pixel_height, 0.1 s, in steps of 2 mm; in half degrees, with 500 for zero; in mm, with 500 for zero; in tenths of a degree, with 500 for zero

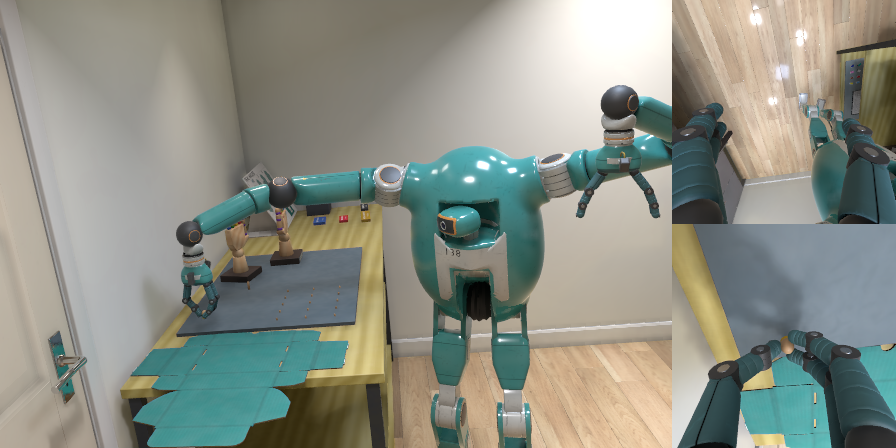R -454 654 1627, -1 100 2, 99 1 -17, 5, tips 0 -11 145, 12 12 146, -12 10 146. L 578 385 1302, 0 100 1, -95 -1 30, 126, tips 0 75 145, 12 -74 147, -12 -74 147. Base. Camera 1560, -3 26 97, 99 11 0

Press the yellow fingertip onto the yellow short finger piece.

R202310453499500500495t500505498i500495498m500496498 L615208589499500500500 B464490473
